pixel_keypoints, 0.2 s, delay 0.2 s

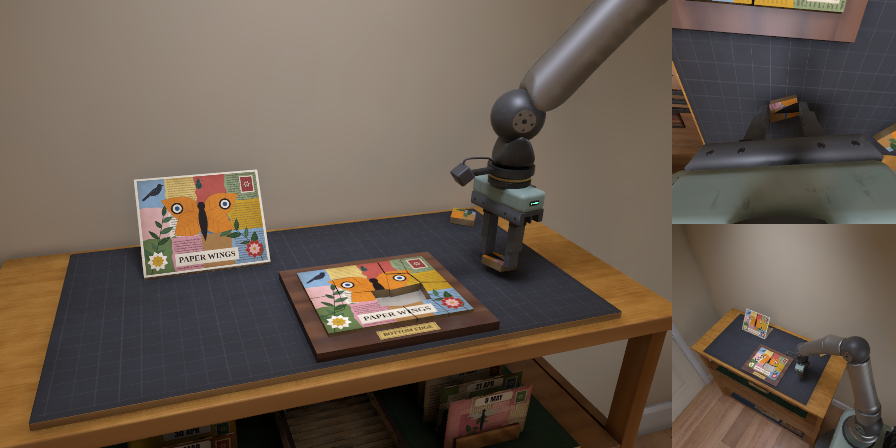R 264 48 913, -1 92 39, -44 -35 82, 43. Base. Camera 449, 1 -92 -40

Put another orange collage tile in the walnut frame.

R644424455647545458626522458
